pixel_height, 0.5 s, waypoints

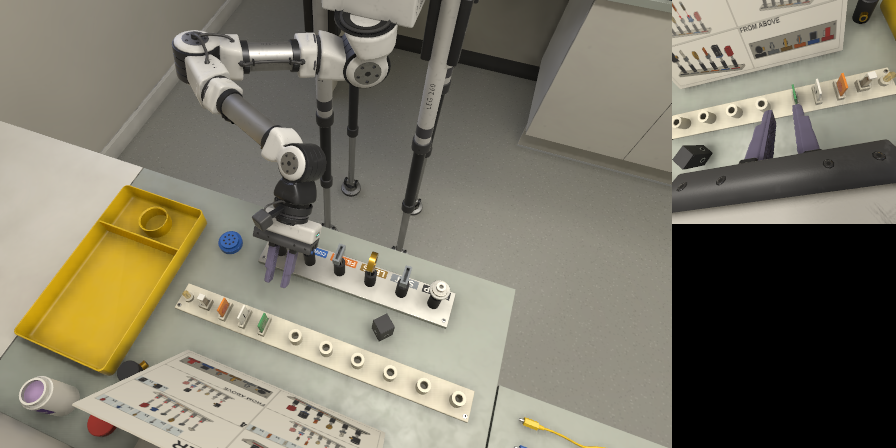R -120 765 332, -24 73 -63, -93 0 36, 22. Base. Camera 903, -1 86 50, 100 1 0

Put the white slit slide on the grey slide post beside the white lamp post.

R244296080501500500500 B500500500
